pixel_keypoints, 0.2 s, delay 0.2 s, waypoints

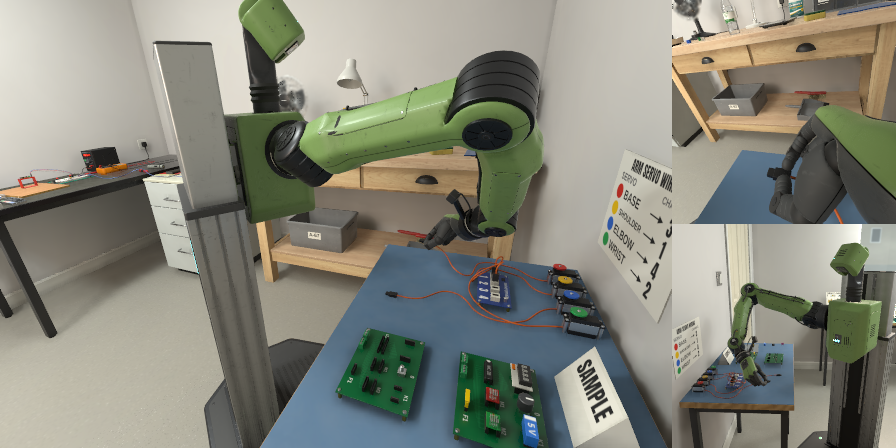R 226 51 790, -59 60 53, 40 -36 85, 2, tips 18 34 106, 18 57 108, 7 45 62, -10 43 55. Base. Camera 405, -5 -93 -38

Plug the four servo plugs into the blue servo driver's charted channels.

R625485501587530505588527496t500504498i501495497m500499500r500499501 B500500456
